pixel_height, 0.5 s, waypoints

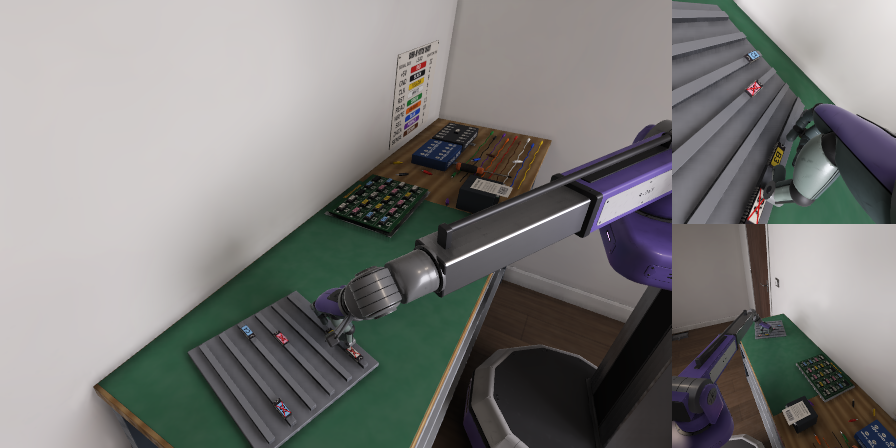R 6 630 545, 11 99 10, -66 0 75, 18, tips 17 22 105, 17 74 105, 7 36 87, -9 31 78, -18 32 70. Base. Camera 654, 1 55 83, 100 -2 0

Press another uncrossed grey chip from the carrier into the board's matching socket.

R333334014500500500493t500505499i500495500m500500500r500500500l501500500 B500500500
